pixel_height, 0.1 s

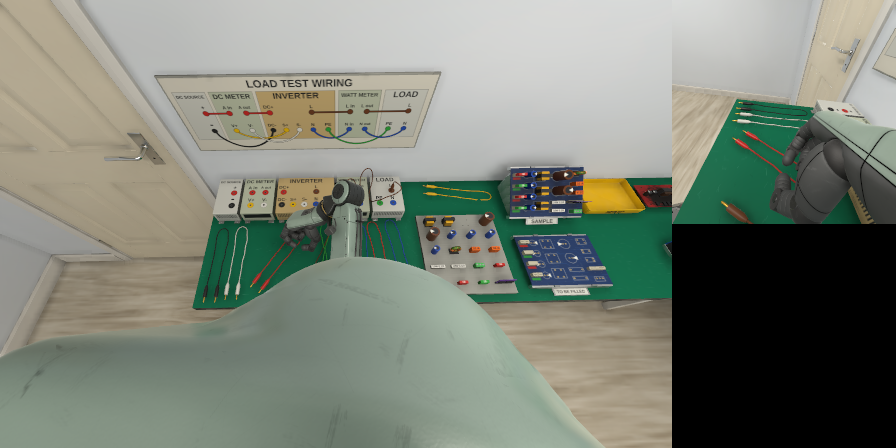R -118 788 339, -12 91 -40, -95 1 32, 4, tips 22 40 129, 24 73 131, 8 53 89, -14 48 79. Base. Head 15 61. Camera 888, 0 88 48, 100 0 0

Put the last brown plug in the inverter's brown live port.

R302259075499504495501t500500500i500500500m500500500r500500499 B500500500 E501500
